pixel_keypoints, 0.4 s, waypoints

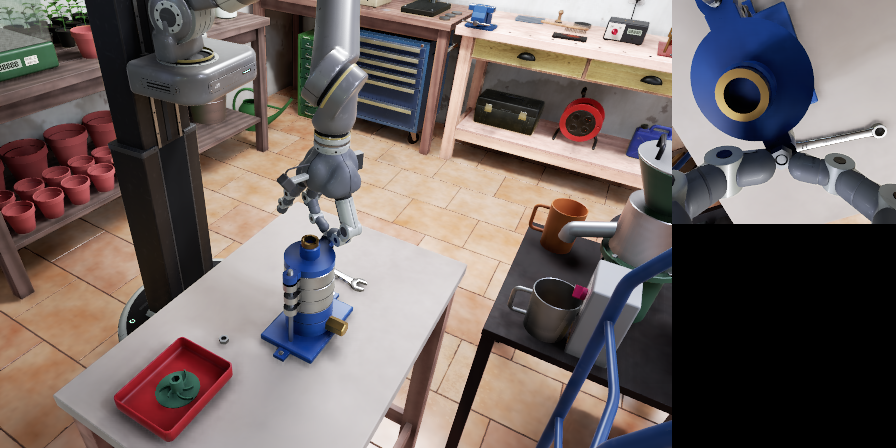R -15 17 890, -5 82 57, -58 -49 65, 9, tips 0 -19 158, 30 114 166, 0 14 160, -30 111 168. Camera 713, 5 -82 -58

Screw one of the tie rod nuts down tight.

R493429501491518502491509499t500501500i500499501m500498499r500501500
